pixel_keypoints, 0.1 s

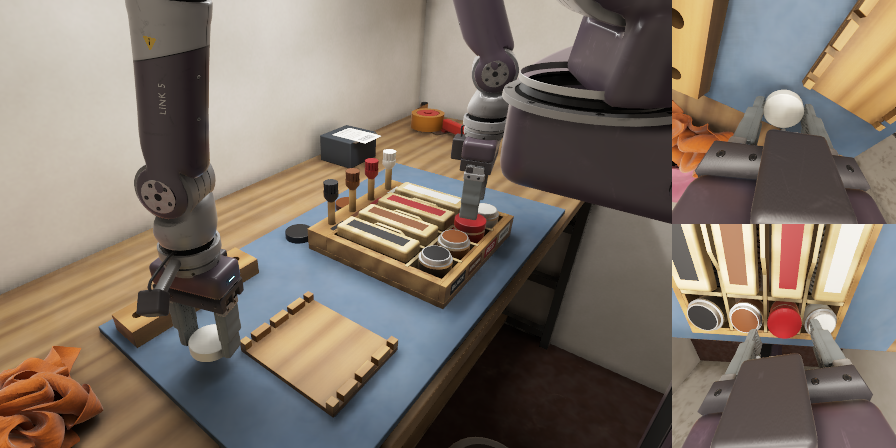R 240 -39 775, 1 86 50, 41 -46 79, 71. L -165 149 578, 1 86 50, 94 16 -30, 54. Base. Camera 1276, -2 -87 -50

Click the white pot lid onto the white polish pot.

R647367499642483495629448504 L373506500409630504366617494 B500500500
